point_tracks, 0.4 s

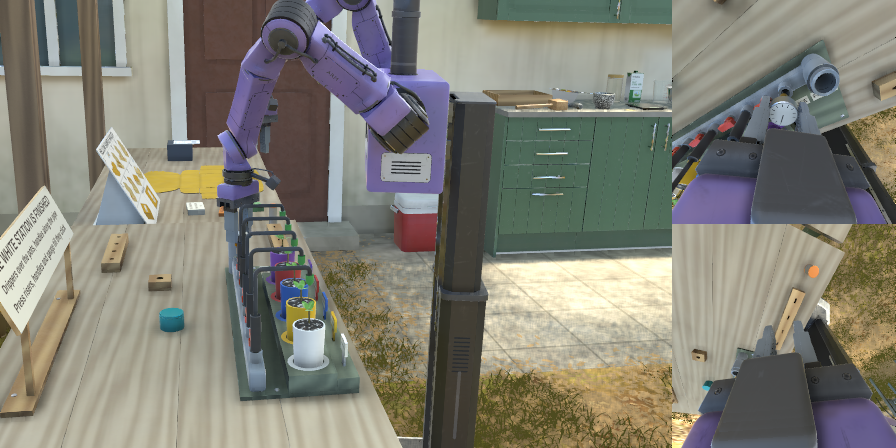R -212 -206 2039, -2 96 28, 76 -17 63, 28. L -222 24 1699, -2 96 28, 52 -23 82, 38. Base. Camera 626, 2 -96 -28
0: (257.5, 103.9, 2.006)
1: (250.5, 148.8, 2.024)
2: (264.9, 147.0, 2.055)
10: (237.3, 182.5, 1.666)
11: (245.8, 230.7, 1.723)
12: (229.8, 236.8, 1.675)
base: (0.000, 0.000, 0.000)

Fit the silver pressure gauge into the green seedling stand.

0: (257.4, 104.0, 2.006)
1: (250.4, 148.8, 2.024)
2: (264.8, 147.0, 2.055)
10: (236.5, 183.0, 1.670)
11: (243.8, 231.6, 1.723)
12: (230.4, 236.7, 1.683)
